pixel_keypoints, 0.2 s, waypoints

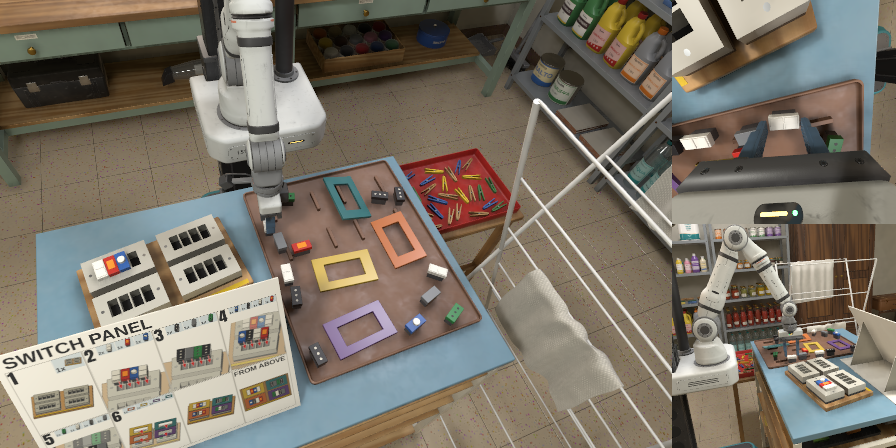R -161 -11 1071, -9 58 81, -22 -80 55, 47. Base. Camera 1779, 10 -58 -81

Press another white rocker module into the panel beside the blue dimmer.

R431438488434504489431470489 B500500500
